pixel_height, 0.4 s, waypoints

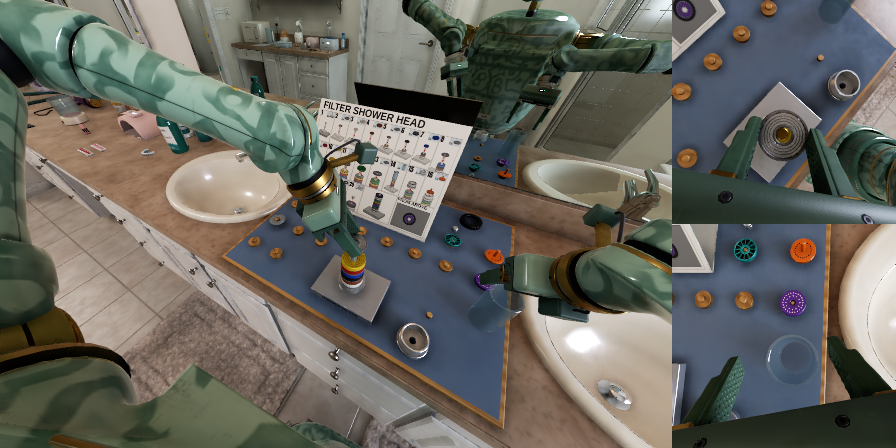R 303 345 197, 13 88 46, 96 0 -27, 80. L 31 307 268, 47 88 -2, -2 -1 -100, 44. Base. Camera 493, 0 71 71, 100 0 0

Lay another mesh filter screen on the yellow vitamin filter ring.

R514285145500500500500 L354239184500500500497 B500500500
